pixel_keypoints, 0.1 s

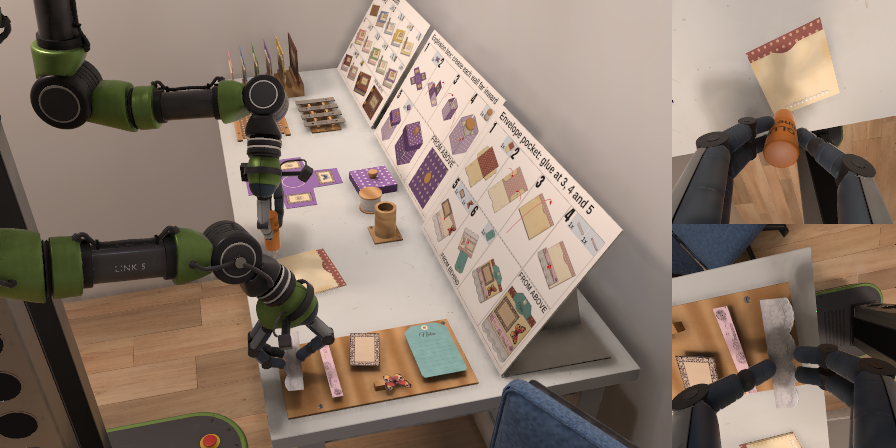R -70 214 1064, 2 82 58, -99 8 -8, 16, tips 0 -16 129, 12 17 131, -12 17 131. L -123 3 1264, 3 81 59, -10 59 -80, 21, tips 0 20 145, 12 -18 146, -12 -18 147. Base. Camera 1609, -3 -82 -57

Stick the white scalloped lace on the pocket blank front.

R449594509464679507443683507t500501500i500500499m500500500 L435406499439496504441483494t500486495i500512496m500513496 B500500500
